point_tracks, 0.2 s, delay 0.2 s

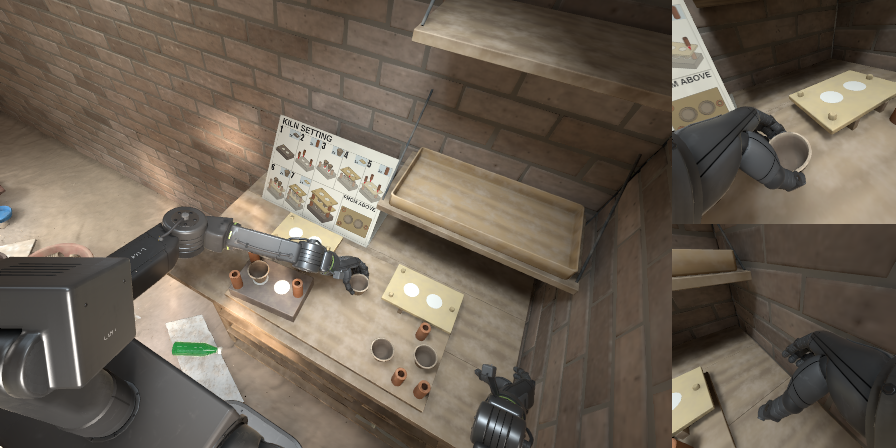R 343 314 713, -5 -1 100, 100 2 5, 70, tips 13 -2 104, 18 81 106, 3 81 105, -10 81 102, -23 79 90. L 64 168 960, 36 81 47, -62 58 -52, 48, tips 13 -7 105, 18 -69 105, 3 -68 106, -11 -65 102, -23 -67 91. Base. Camera 897, 5 -64 -77
0: (534.2, 402.9, 0.594)
1: (476.9, 372.2, 0.711)
2: (518.6, 371.9, 0.716)
3: (0.013, -0.002, 0.104)
4: (0.018, 0.081, 0.106)
5: (0.003, 0.081, 0.105)
6: (-0.010, 0.081, 0.102)
7: (-0.023, 0.079, 0.090)
10: (342.9, 249.7, 0.904)
11: (350.5, 290.7, 0.942)
12: (364.7, 274.4, 0.978)
13: (0.013, -0.007, 0.105)
14: (0.018, -0.069, 0.105)
15: (0.003, -0.068, 0.106)
16: (-0.011, -0.065, 0.102)
17: (-0.023, -0.067, 0.091)
base: (0.000, 0.000, 0.000)

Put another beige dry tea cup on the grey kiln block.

0: (534.2, 402.9, 0.594)
1: (477.0, 372.2, 0.711)
2: (518.5, 371.9, 0.716)
4: (0.018, 0.081, 0.105)
5: (0.003, 0.080, 0.105)
6: (-0.010, 0.082, 0.102)
7: (-0.024, 0.081, 0.089)
10: (329.0, 239.1, 0.864)
11: (339.3, 280.3, 0.906)
12: (351.0, 267.6, 0.933)
13: (0.013, -0.015, 0.104)
14: (0.018, -0.063, 0.105)
15: (0.003, -0.065, 0.105)
16: (-0.011, -0.061, 0.102)
17: (-0.023, -0.064, 0.091)
